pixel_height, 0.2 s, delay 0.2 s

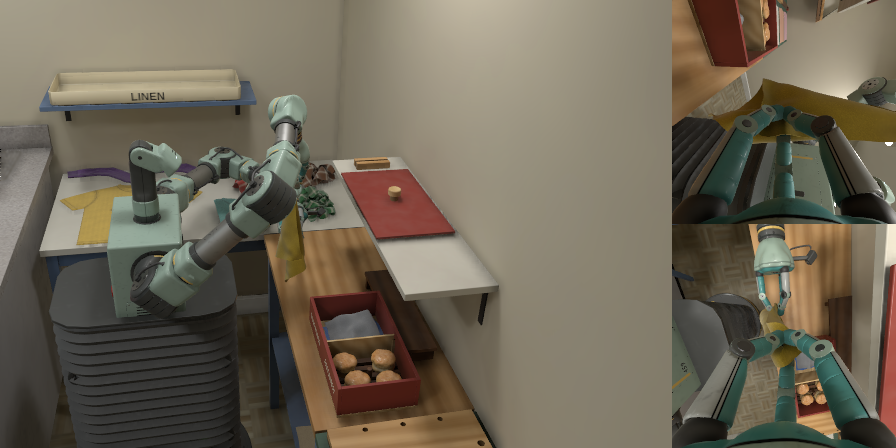R -78 770 1615, 7 94 33, 91 8 -42, 0, tips 0 -6 147, 5 2 148, -4 8 149. L -75 962 1648, 16 14 -98, 51 -86 -4, 0, tips 0 5 148, 6 -3 149, -8 -5 149. Base. Camera 1156, 2 49 87, 100 -4 0

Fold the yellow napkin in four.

R294181386501499500534t500524484i469483474m529478474 L295236194500500500534t500475484i469518474m531519475 B500500500
